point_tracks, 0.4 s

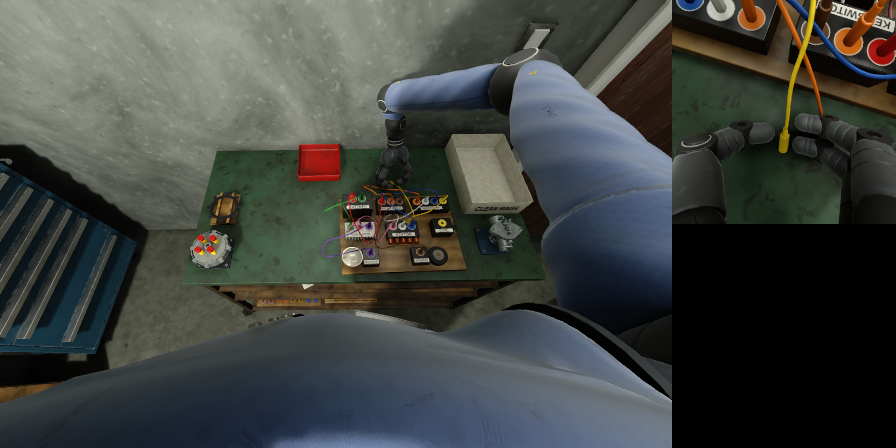R 247 -166 1101, 11 77 63, -96 25 -13, 22, tips 0 -23 159, 15 22 160, -15 21 160. Base. Head 0 62. Camera 1738, 0 -46 -89
0: (393.5, 158.1, 1.025)
1: (397.2, 183.0, 1.104)
2: (388.1, 185.2, 1.098)
3: (0.000, -0.023, 0.159)
4: (0.015, 0.022, 0.160)
5: (-0.015, 0.021, 0.160)
base: (0.000, 0.000, 0.000)
head: (0.000, 1.082)

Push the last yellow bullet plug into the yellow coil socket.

0: (393.5, 158.1, 1.025)
1: (395.8, 183.3, 1.103)
2: (389.4, 184.9, 1.099)
3: (0.000, -0.016, 0.159)
4: (0.015, 0.015, 0.160)
5: (-0.015, 0.015, 0.160)
